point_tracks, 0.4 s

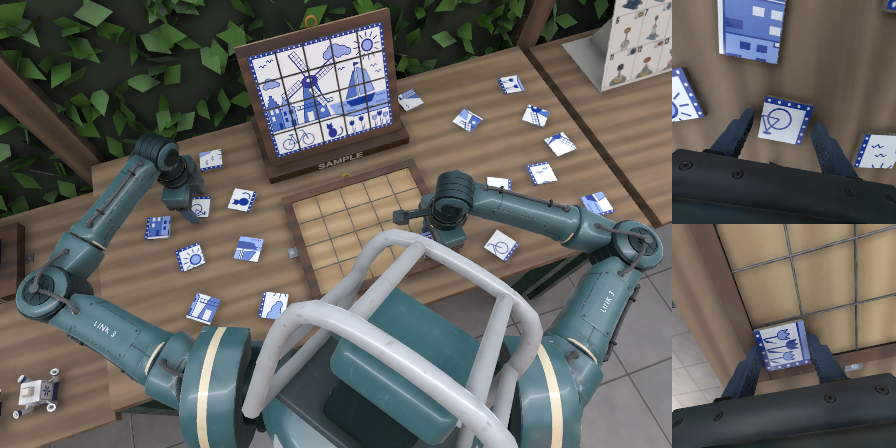R 209 37 899, 4 43 90, -31 -85 42, 54. L -327 -46 975, 5 43 90, -2 -90 44, 69. Base. Camera 864, -4 -44 -90
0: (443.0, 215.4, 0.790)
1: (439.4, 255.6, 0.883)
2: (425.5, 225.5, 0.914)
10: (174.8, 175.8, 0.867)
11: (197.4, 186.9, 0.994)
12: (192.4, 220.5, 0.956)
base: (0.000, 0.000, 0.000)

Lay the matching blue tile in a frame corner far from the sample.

0: (443.2, 216.4, 0.793)
1: (441.1, 259.5, 0.882)
2: (424.4, 223.4, 0.920)
10: (175.7, 176.9, 0.871)
11: (197.5, 191.7, 0.994)
12: (193.7, 217.2, 0.964)
